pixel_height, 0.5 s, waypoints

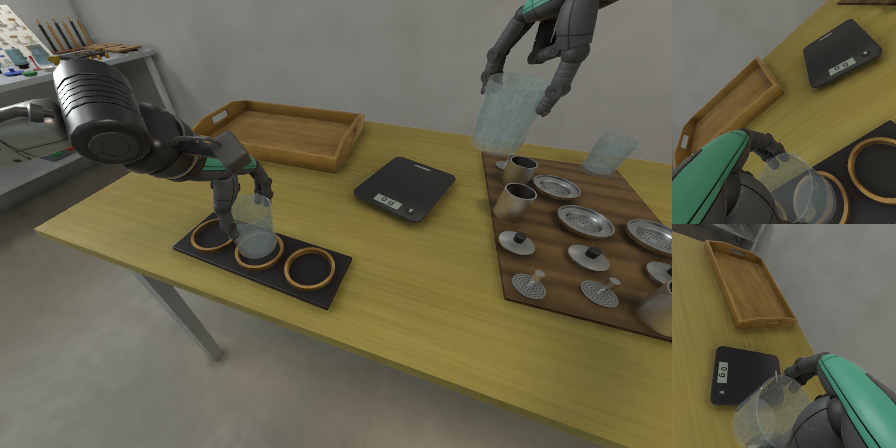R 233 107 357, 0 100 0, -34 -1 94, 66, tips 16 7 125, 24 89 126, 6 88 125, -10 43 56, -22 42 51. L -140 274 312, 0 100 2, -34 1 -94, 67, tips 15 -6 124, 24 -88 125, 6 -88 125, -10 -43 56, -22 -42 51. Base. Head 0 24. Camera 525, 0 69 73, 100 0 0

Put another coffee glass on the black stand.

R518091419500500499485t500518499i499490500m500491499r500500500l501499501 L250222233501500500485t500481499i498508500m500511499r500500500l501500500 B500501500 E498500
